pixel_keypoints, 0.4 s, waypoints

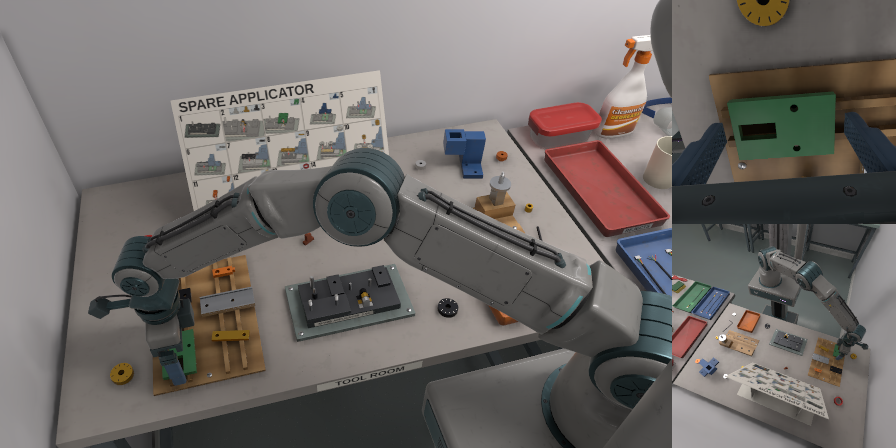R -274 217 975, 2 70 71, -24 -69 68, 102. Base. Camera 1677, -2 -69 -72

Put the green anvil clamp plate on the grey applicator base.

R325626502343733502340645502 B500500500
